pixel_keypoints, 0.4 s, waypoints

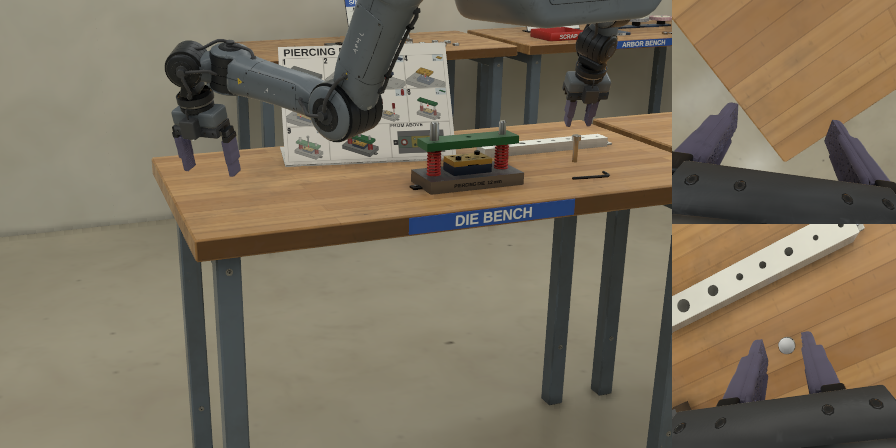R 575 -249 2121, -2 72 69, 100 -2 5, 38. L -241 -113 1721, 13 84 52, 89 13 -43, 94. Base. Camera 566, -1 -95 -32

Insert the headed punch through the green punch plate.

R748299509725361509749360509 L362327500 B500500500
